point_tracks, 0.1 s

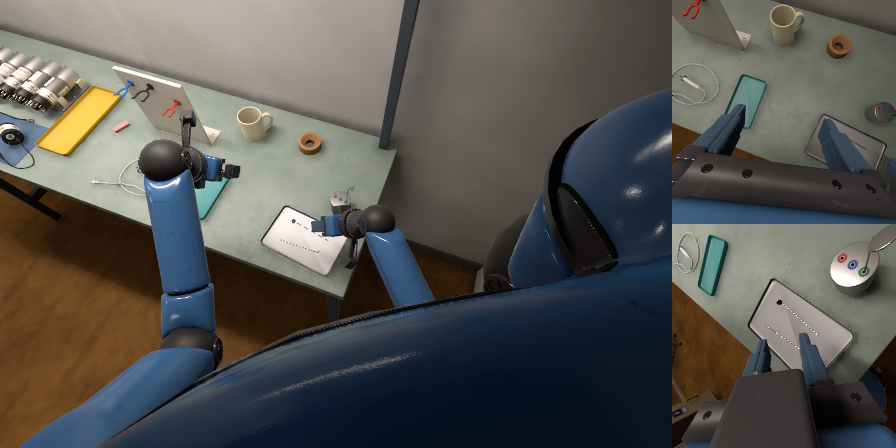R -33 4 855, -52 3 85, 85 -9 52, 39. L -285 -134 758, -1 -14 99, 98 20 4, 94. Camera 900, 0 -44 -90
0: (347.8, 223.3, 0.753)
1: (312.6, 225.6, 0.840)
2: (332.0, 223.6, 0.870)
10: (191.3, 163.9, 0.639)
11: (237.2, 171.0, 0.761)
12: (188.7, 160.7, 0.756)

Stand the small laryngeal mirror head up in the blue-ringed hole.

0: (341.7, 225.3, 0.763)
1: (308.0, 224.8, 0.850)
2: (324.3, 231.0, 0.876)
10: (191.3, 163.9, 0.640)
11: (237.3, 170.9, 0.761)
12: (188.7, 160.7, 0.756)
